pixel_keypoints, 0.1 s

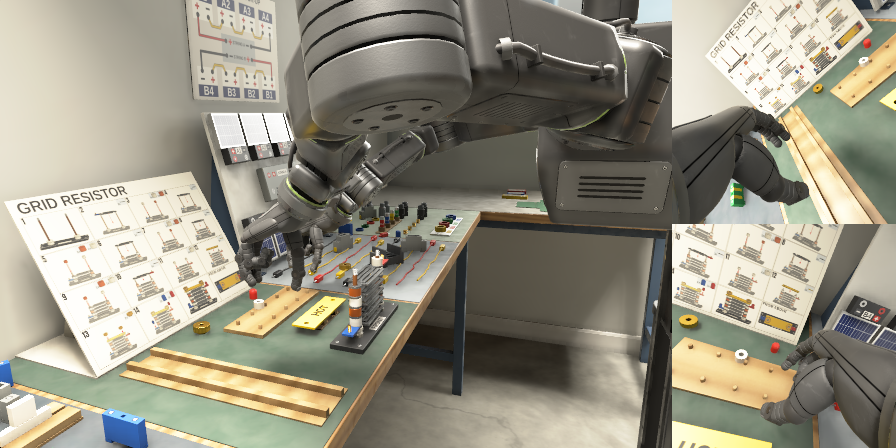R -69 83 981, -18 98 -7, -81 -10 58, 29, tips 12 11 105, 13 68 105, 5 36 62, -8 33 55, -18 34 49. L -84 77 659, 2 98 22, 92 7 -39, 52, tips 12 -7 104, 20 -71 105, 6 -72 105, -8 -34 56, -18 -33 50. Base. Camera 378, -2 -98 -22

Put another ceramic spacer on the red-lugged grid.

R450496486446586484429578494t500499500i500500500m499500500r500500500l501499501 L434453500463586499415577501t500500500i500500500m500500500r500500500l500500500 B500500500
